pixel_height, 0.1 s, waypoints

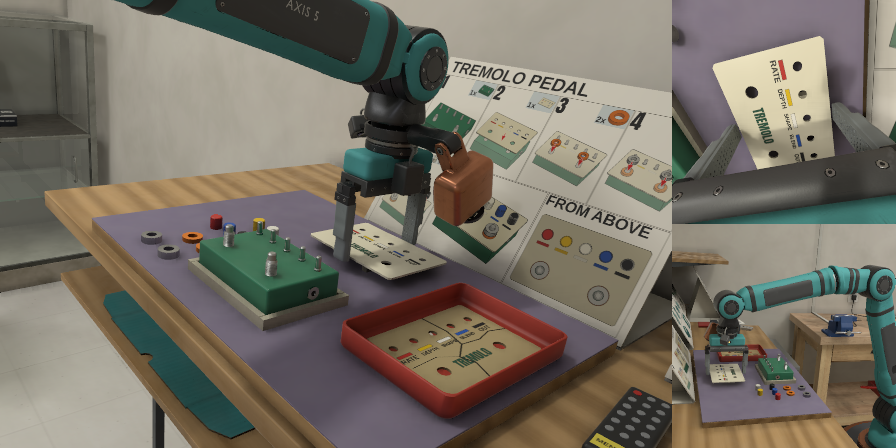R 83 271 693, 0 100 0, 77 0 64, 109. Camera 312, 4 34 94, 99 -11 0

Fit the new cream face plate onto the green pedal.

R377242041500498500460
